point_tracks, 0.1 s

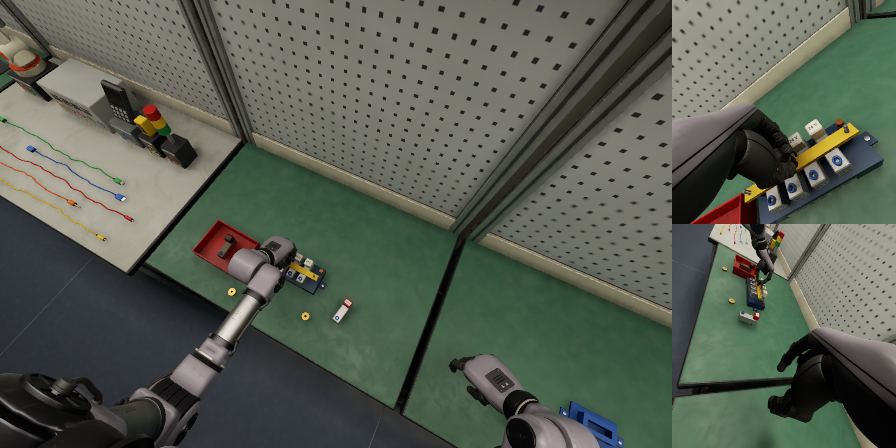R 291 351 672, 0 45 90, -46 -80 40, 21, tips 15 21 124, 23 72 125, 5 43 74, -11 40 66, -27 37 59. L -152 116 932, 1 45 89, -46 79 -40, 11, tips 15 -34 124, 22 -60 125, 5 -60 125, -12 -43 56, -28 -40 51. Base. Camera 1806, 0 -44 -90
0: (487.6, 378.7, 0.565)
1: (468.8, 386.5, 0.664)
2: (457.5, 368.3, 0.680)
3: (0.015, 0.021, 0.124)
4: (0.023, 0.072, 0.125)
5: (0.005, 0.043, 0.074)
6: (-0.011, 0.040, 0.066)
7: (-0.027, 0.037, 0.059)
10: (279.9, 245.0, 0.825)
11: (284.2, 263.9, 0.926)
12: (289.3, 255.7, 0.938)
13: (0.015, -0.034, 0.124)
14: (0.022, -0.060, 0.125)
15: (0.005, -0.060, 0.125)
16: (-0.012, -0.043, 0.056)
17: (-0.028, -0.040, 0.051)
base: (0.000, 0.000, 0.000)

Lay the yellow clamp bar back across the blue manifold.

0: (487.8, 378.7, 0.564)
1: (468.9, 386.5, 0.664)
2: (457.6, 368.4, 0.680)
4: (0.022, 0.071, 0.125)
5: (0.005, 0.043, 0.073)
6: (-0.012, 0.041, 0.065)
10: (279.9, 245.0, 0.826)
11: (284.0, 264.3, 0.926)
12: (289.5, 255.5, 0.939)
14: (0.022, -0.062, 0.125)
15: (0.005, -0.061, 0.125)
16: (-0.012, -0.041, 0.056)
17: (-0.028, -0.038, 0.051)
